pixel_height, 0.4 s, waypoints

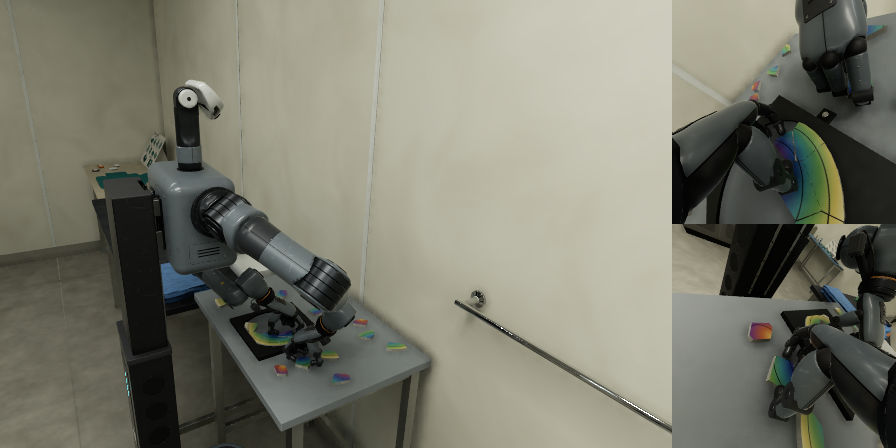R -61 849 1109, 0 100 0, -91 0 42, 27, tips 17 16 108, 27 76 109, 6 44 75, -13 40 67. L -131 838 1238, 1 100 0, -96 1 -26, 23, tips 16 -19 108, 26 -73 110, 6 -45 64, -14 -43 57. Base. Camera 854, 1 34 94, 100 -4 0

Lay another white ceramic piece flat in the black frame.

R303361006500499500494t500503499i499495500m500500499r500500500 L284333016500501500505t500504500i500496500m500500501r500500500 B500500500
